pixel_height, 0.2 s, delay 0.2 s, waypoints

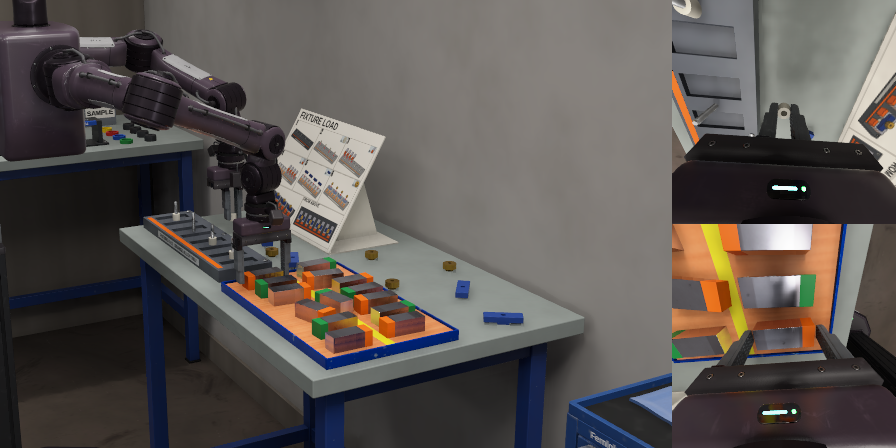R -152 718 2091, 0 100 0, -87 0 -49, 91. L -252 706 2502, 0 100 -1, 87 0 49, 17. Base. Camera 744, 0 28 96, 100 0 0

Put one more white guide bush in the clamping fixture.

R261272026500499500500 L201199086500500501483 B500500500
